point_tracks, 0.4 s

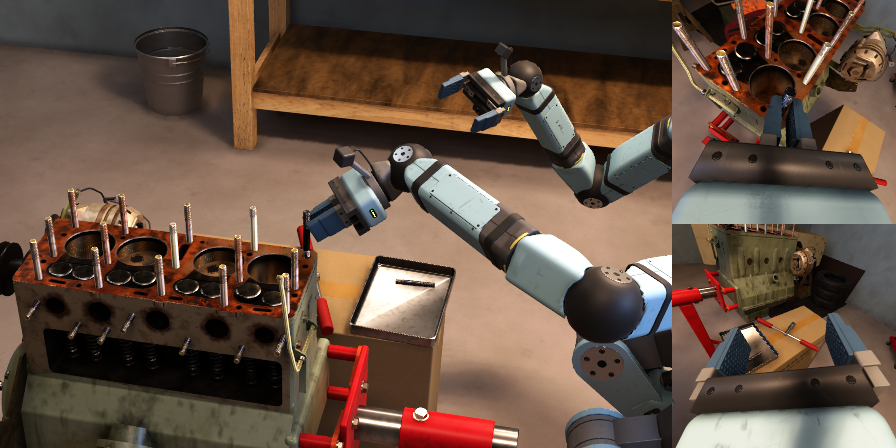R 251 -234 2236, -80 38 -47, -58 -70 42, 94. L -31 3 1753, -85 52 3, -30 -54 79, 10. Camera 2032, 2 -83 -56
0: (504.2, 86.4, 2.293)
1: (478.7, 124.7, 2.212)
2: (442.8, 87.4, 2.260)
10: (380.6, 184.8, 1.749)
11: (312.5, 219.7, 1.765)
12: (317.9, 230.1, 1.741)

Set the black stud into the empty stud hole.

0: (504.1, 86.5, 2.293)
1: (478.6, 124.8, 2.212)
2: (442.7, 87.6, 2.260)
10: (382.0, 211.9, 1.687)
11: (317.8, 225.8, 1.754)
12: (313.4, 232.5, 1.739)
